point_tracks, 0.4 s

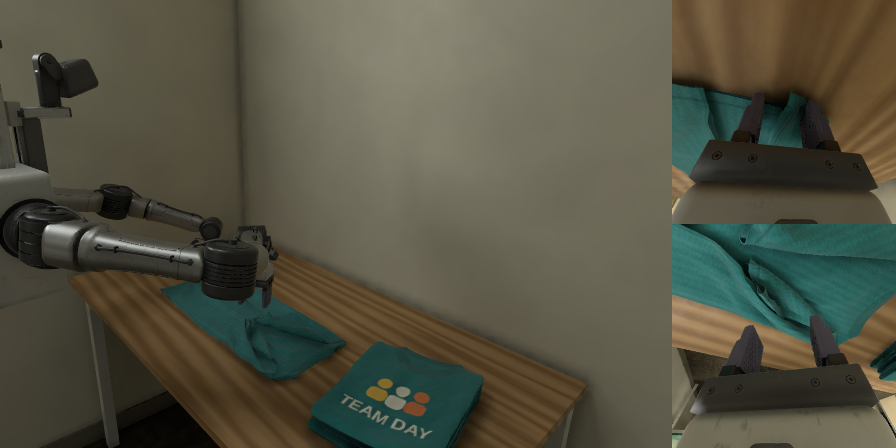R -221 204 1233, -2 95 30, 97 9 -21, 60. L -442 183 1656, -2 96 29, 73 -19 66, 46. Base. Camera 690, 3 -96 -29
0: (251.8, 257.2, 1.197)
1: (239.7, 296.7, 1.241)
2: (267.2, 300.3, 1.225)
10: (211.7, 242.1, 1.621)
11: (221.6, 270.9, 1.678)
12: (205.2, 275.6, 1.634)
base: (0.000, 0.000, 0.000)

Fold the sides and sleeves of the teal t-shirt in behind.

0: (252.3, 258.1, 1.193)
1: (240.5, 297.3, 1.240)
2: (267.4, 301.7, 1.219)
10: (213.5, 241.9, 1.625)
11: (222.8, 270.8, 1.681)
12: (207.4, 275.2, 1.640)
